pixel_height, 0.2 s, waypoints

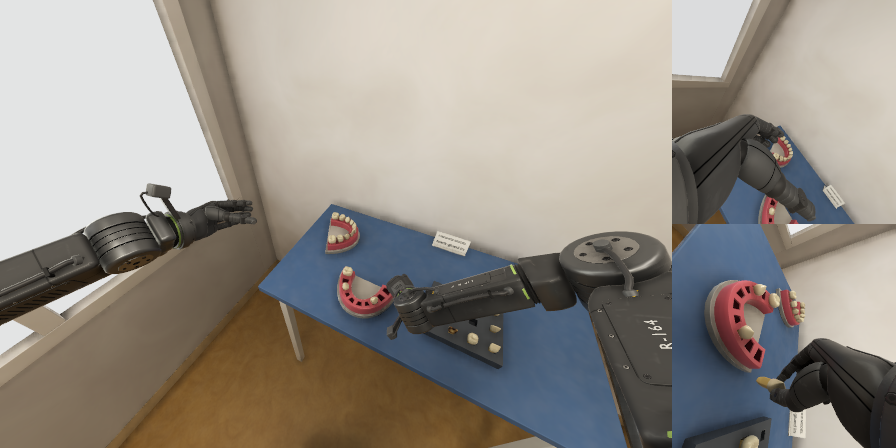R 195 612 368, 48 84 26, -46 -1 89, 1, tips 13 29 105, 14 49 105, 6 37 55, -8 35 49, -18 34 44. L -180 310 379, 91 26 32, 39 -29 -87, 81, tips 13 10 103, 18 -89 104, 3 -89 105, -11 -90 102, -24 -88 86. Base. Camera 739, 0 67 74, 100 0 0

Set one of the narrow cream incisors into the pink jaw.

R393292127501476500499t501509497i501491497m500501498r499501499l500501499 L248211430 B500500500
